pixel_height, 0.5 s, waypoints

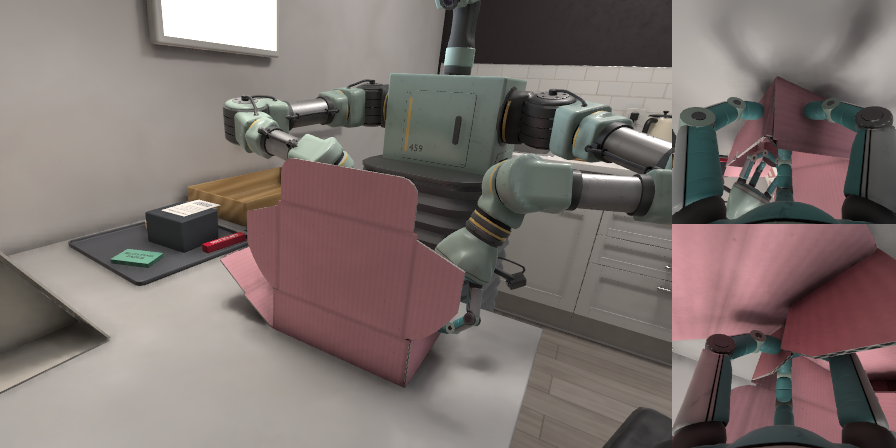R -51 347 582, -18 90 -39, 91 0 -41, 0, tips 0 -11 132, 3 5 132, -7 4 132. L 162 337 542, -43 90 1, 43 21 -88, 49, tips 0 33 137, 28 -17 137, -29 -15 137. Base. Camera 381, 2 34 94, 100 -5 0

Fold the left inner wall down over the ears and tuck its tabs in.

R296300030500498499507t500516487i483487480m520488480 L427315039500502487482t500494497i495505497m506502498 B500500500
